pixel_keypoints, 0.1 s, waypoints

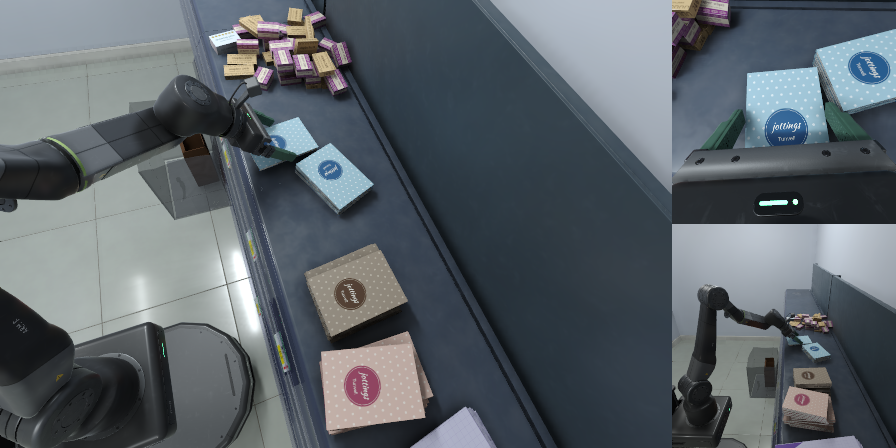R -131 -196 717, 54 2 84, 50 79 -34, 104. Camera 603, 11 -45 -89

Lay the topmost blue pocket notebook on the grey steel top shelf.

R400353511432349507454402511
